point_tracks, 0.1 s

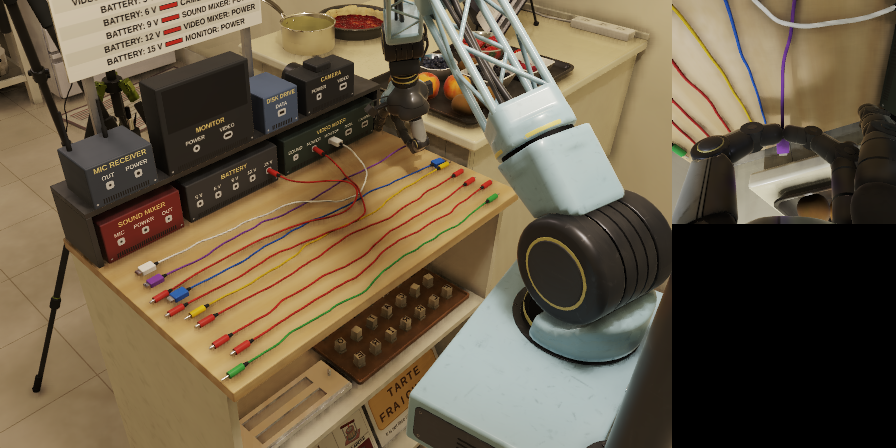R 174 -191 1573, 13 70 71, -40 -61 68, 0, tips 0 -13 158, 30 103 173, 0 8 161, -30 99 175. Camera 832, 0 -81 -59
0: (405.5, 101.2, 1.488)
1: (410.2, 145.2, 1.566)
2: (406.2, 140.7, 1.580)
3: (0.000, -0.013, 0.158)
4: (0.030, 0.103, 0.173)
5: (0.000, 0.008, 0.161)
6: (-0.030, 0.099, 0.175)

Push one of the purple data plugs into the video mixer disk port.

0: (405.5, 101.1, 1.488)
1: (410.2, 145.1, 1.566)
2: (406.2, 140.6, 1.580)
3: (0.000, -0.010, 0.156)
4: (0.030, 0.098, 0.175)
5: (0.000, 0.001, 0.157)
